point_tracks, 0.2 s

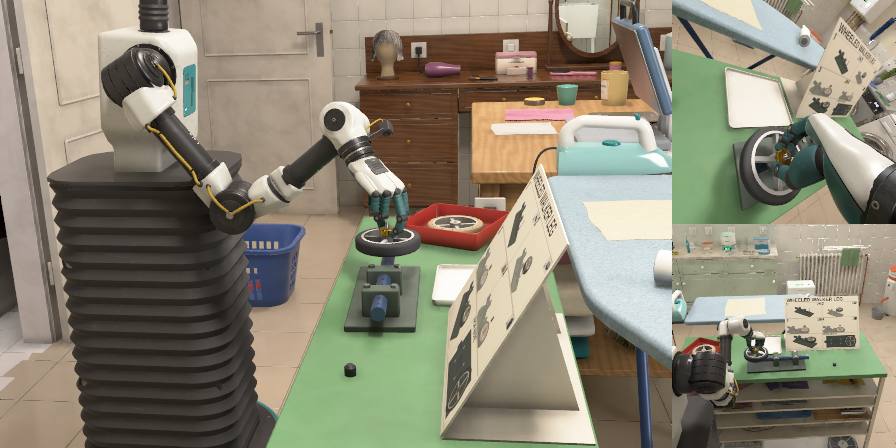R 100 7 1651, 5 96 29, 65 19 -73, 18, tips 17 31 124, 24 61 125, 6 67 125, -10 42 56, -22 42 51. Base. Camera 588, -4 -96 -29
0: (385.4, 165.2, 1.616)
1: (380.6, 224.7, 1.665)
2: (394.5, 228.5, 1.637)
3: (0.017, 0.031, 0.124)
4: (0.024, 0.061, 0.125)
5: (0.006, 0.067, 0.125)
6: (-0.010, 0.042, 0.056)
7: (-0.022, 0.042, 0.051)
base: (0.000, 0.000, 0.000)

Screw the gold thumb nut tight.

0: (384.7, 165.4, 1.615)
1: (380.4, 225.1, 1.662)
2: (392.9, 228.5, 1.637)
3: (0.009, 0.029, 0.124)
4: (0.024, 0.062, 0.125)
5: (0.006, 0.068, 0.125)
6: (-0.009, 0.041, 0.056)
7: (-0.021, 0.042, 0.051)
base: (0.000, 0.000, -0.001)
